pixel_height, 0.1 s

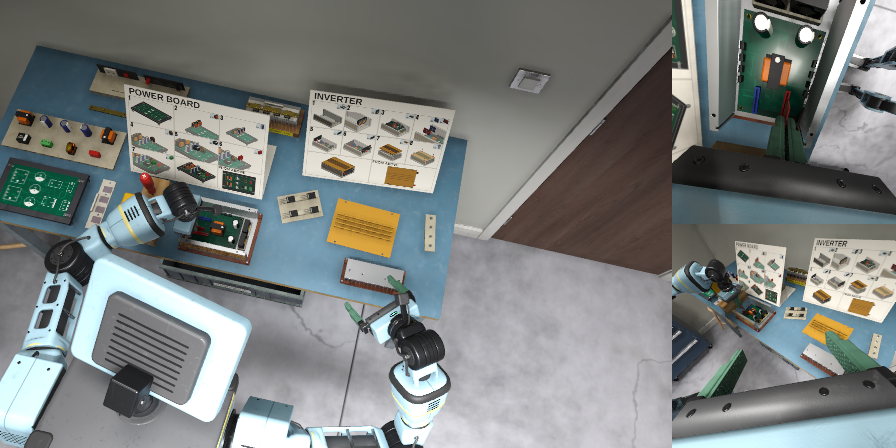R 164 1360 322, -44 57 69, 84 -1 54, 110. L -314 1657 587, 1 100 0, -22 0 -98, 2. Base. Camera 1738, 6 94 34, 100 -6 0

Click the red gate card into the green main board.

R370293378 L194227068500499501498 B500500500
